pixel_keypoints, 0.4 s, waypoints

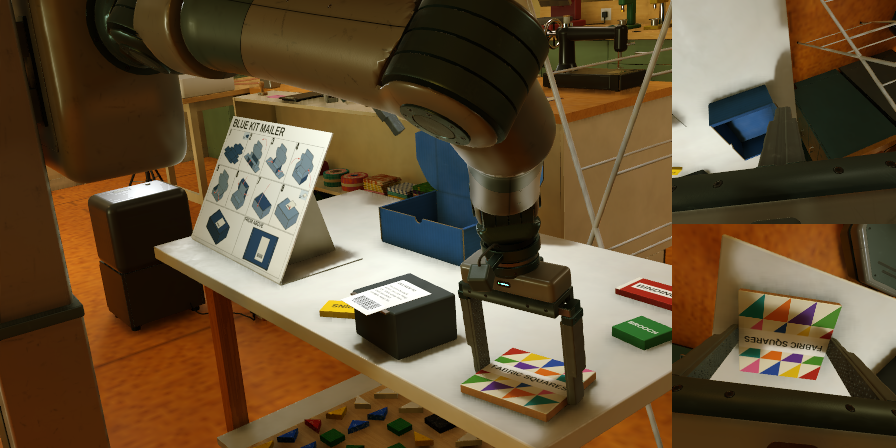R 247 198 984, 20 90 39, -71 -14 69, 125. L 140 -218 1726, 57 82 -6, 75 -50 44, 0. Base. Camera 516, -10 -95 -29

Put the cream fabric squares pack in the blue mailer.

R662497547719633548630599542 L530293500564352501556360499 B500500500
